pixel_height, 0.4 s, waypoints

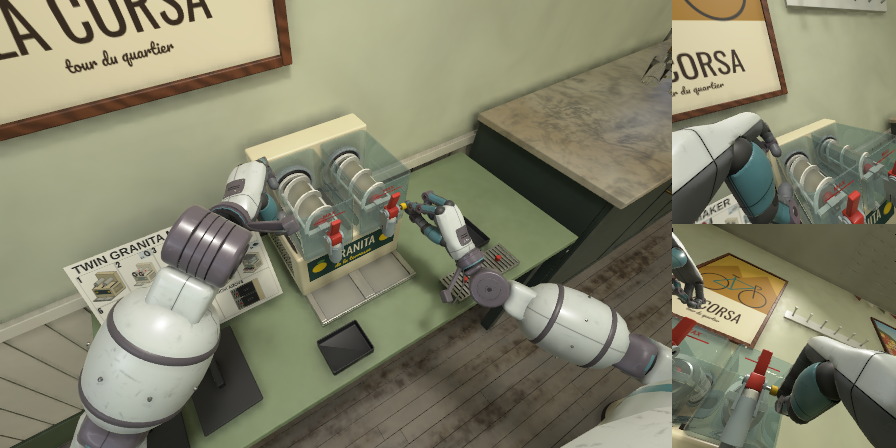R 173 598 573, -60 22 77, -1 -96 26, 0, tips 21 46 153, 26 62 154, 9 54 90. L -122 463 460, 25 85 47, 27 40 -87, 28, tips 24 -24 133, 25 -92 135, 8 -54 92. Base. Camera 869, -2 75 66, 100 2 0

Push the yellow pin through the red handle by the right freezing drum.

R408207272499500499500t500504499i500501500m500500500 L278201407500500500501t500500500i500499500m500500500 B500500500
